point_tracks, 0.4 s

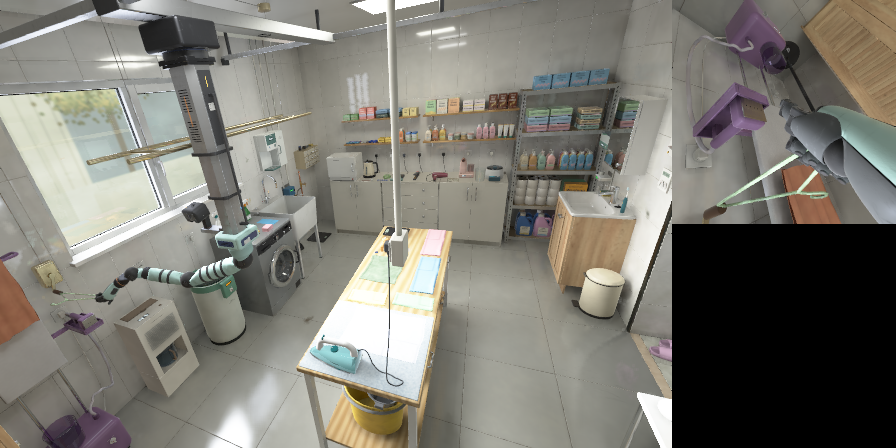R -1397 413 1815, -99 5 16, 0 95 -30, 0, tips 56 100 78, 22 53 77, 5 53 76, -12 51 76, -29 49 68. Base. Camera 2083, -11 -91 -41
0: (115.9, 292.8, 1.796)
1: (98.6, 291.3, 1.818)
2: (97.8, 294.7, 1.812)
3: (0.056, 0.100, 0.078)
4: (0.022, 0.053, 0.077)
5: (0.005, 0.053, 0.076)
6: (-0.012, 0.051, 0.076)
7: (-0.029, 0.049, 0.068)
base: (0.000, 0.000, 0.000)

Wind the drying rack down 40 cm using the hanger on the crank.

0: (111.4, 295.5, 1.783)
1: (94.3, 292.6, 1.806)
2: (93.1, 296.1, 1.799)
4: (0.022, 0.052, 0.077)
5: (0.005, 0.053, 0.077)
6: (-0.012, 0.050, 0.075)
7: (-0.029, 0.049, 0.069)
